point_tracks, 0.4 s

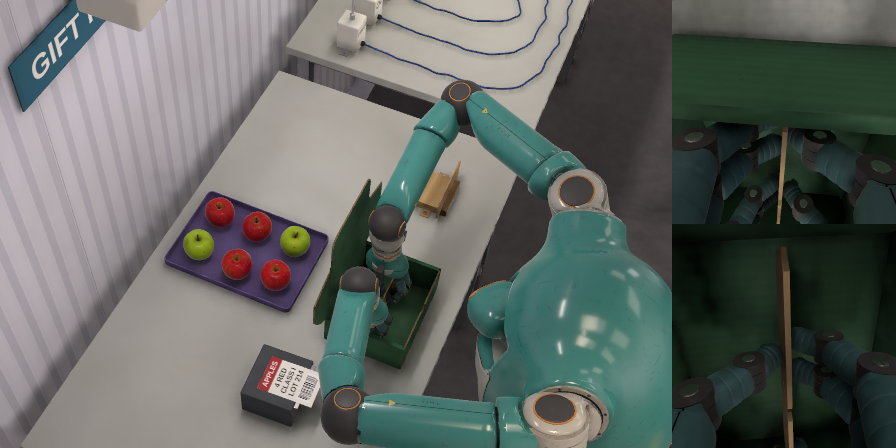R 110 148 2032, 4 63 77, 91 29 -29, 1, tips 0 -9 146, 12 10 147, -12 9 147. L 73 210 1972, 13 41 90, -91 -32 27, 0, tips 0 9 145, 12 -6 147, -12 -7 147. Base. Camera 1763, 4 -60 -80
0: (386.2, 257.8, 1.940)
1: (381.6, 290.0, 2.036)
2: (390.9, 293.1, 2.029)
3: (0.000, -0.009, 0.146)
4: (0.012, 0.010, 0.147)
5: (-0.012, 0.009, 0.147)
10: (364.2, 304.8, 1.864)
11: (365.5, 322.0, 1.975)
12: (374.3, 325.3, 1.970)
13: (0.000, 0.009, 0.145)
14: (0.012, -0.006, 0.147)
15: (-0.012, -0.007, 0.147)
base: (0.000, 0.000, 0.000)

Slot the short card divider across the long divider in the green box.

0: (386.2, 257.8, 1.940)
1: (378.0, 288.8, 2.038)
2: (394.5, 294.3, 2.027)
3: (0.000, -0.019, 0.146)
4: (0.012, 0.017, 0.147)
5: (-0.012, 0.017, 0.147)
13: (0.000, 0.000, 0.141)
14: (0.012, 0.001, 0.143)
15: (-0.012, 0.001, 0.143)
